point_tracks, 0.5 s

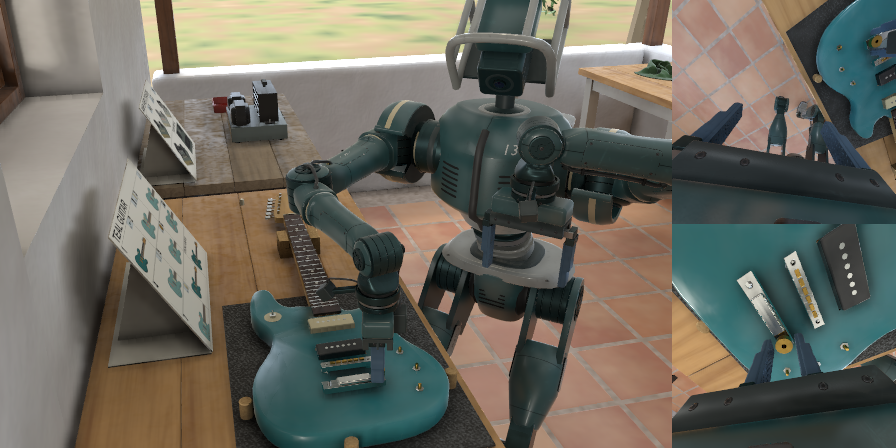R 69 235 1074, 2 91 42, 6 -42 91, 30. L 296 69 1030, 2 91 42, -84 -22 50, 110. Base. Camera 745, -2 -91 -42
0: (376.9, 303.8, 1.024)
1: (376.7, 376.1, 1.051)
2: (376.9, 357.2, 1.097)
10: (531.8, 196.6, 0.980)
11: (484.1, 257.0, 1.063)
12: (565.2, 277.9, 0.997)
base: (0.000, 0.000, 0.000)

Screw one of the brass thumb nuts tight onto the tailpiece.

0: (376.1, 304.0, 1.024)
1: (387.5, 373.5, 1.057)
2: (366.1, 359.7, 1.092)
10: (531.8, 196.6, 0.980)
11: (484.1, 257.0, 1.063)
12: (565.2, 278.0, 0.997)
